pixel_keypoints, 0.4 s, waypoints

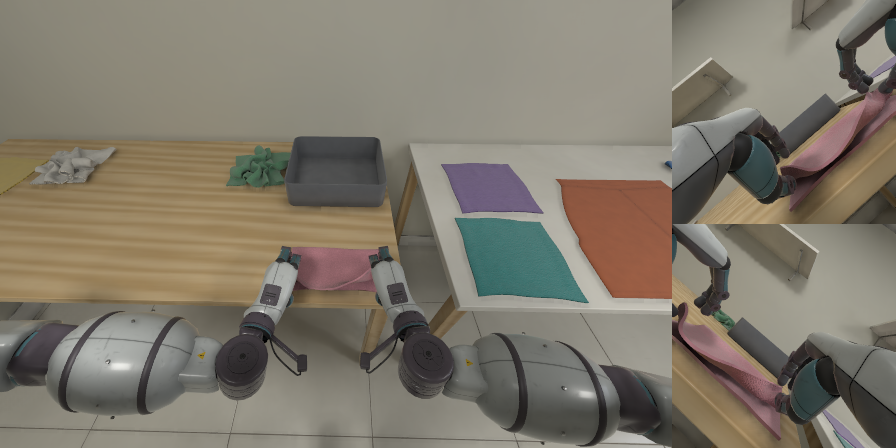R 111 121 649, 1 -5 100, -18 -98 -5, 14, tips 22 43 151, 30 76 153, 6 79 153. L -116 123 646, 0 -5 100, -19 98 4, 31, tips 22 -33 153, 30 -84 154, 6 -84 154. Base. Head 0 49. Camera 1394, 0 -66 -75

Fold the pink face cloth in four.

R555578464547580466543555474t499491502i500505501m500503501 L439579465447586466454552476t500500500i500499500m500500500 B500500500
